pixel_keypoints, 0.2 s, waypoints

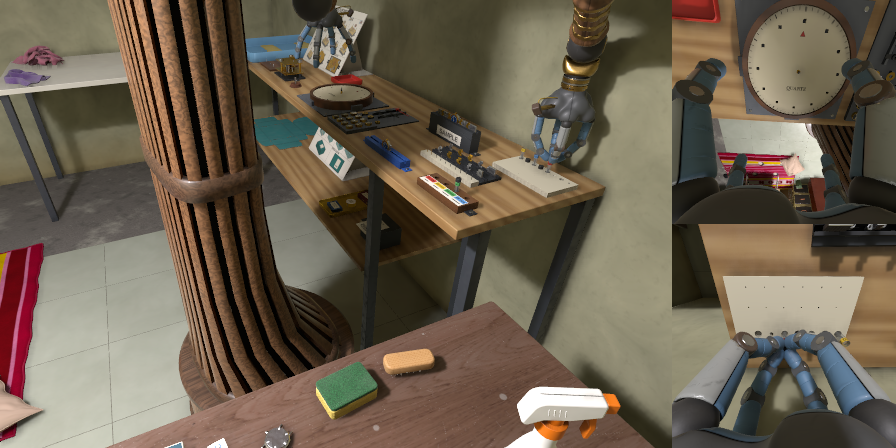R 580 -182 1162, 0 83 55, 34 -52 78, 6, tips 0 -12 177, 14 0 177, -1 14 177, -11 0 177. L -41 -633 1647, 0 84 55, 96 15 -22, 195, tips 0 110 179, 110 0 179, 0 -110 179, -110 0 179. Base. Camera 1447, 0 -84 -55

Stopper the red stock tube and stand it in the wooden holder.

R726340507713406509712402504t500520486i469500478m501470478r529500479 L489198500516252500462247500 B500500500
